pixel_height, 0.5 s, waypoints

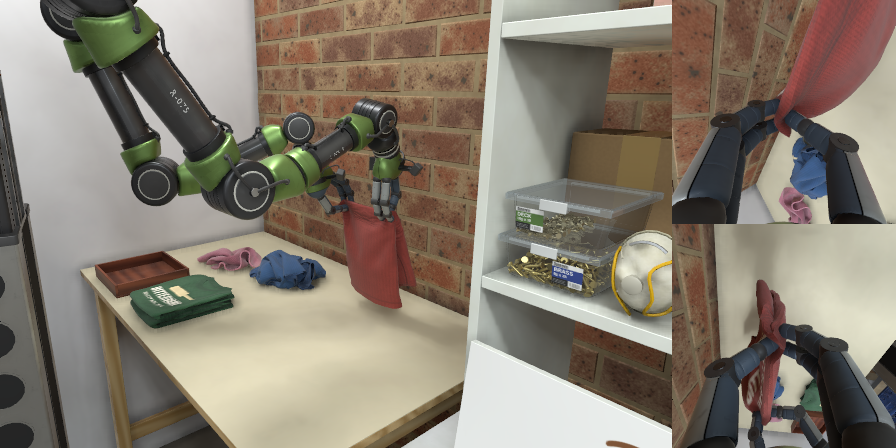R 117 293 1124, 0 100 -1, -54 -1 -84, 0, tips 0 -13 144, 12 3 146, -12 2 146. L 22 294 1239, 59 65 48, -32 73 -60, 1, tips 0 9 144, 12 -10 146, -12 -8 146. Base. Camera 587, 0 27 96, 100 0 0

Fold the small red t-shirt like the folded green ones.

R393236233500501499500t500529483i500476486m500476485 L352224232488500514499t500471482i500523487m500524487 B500500500
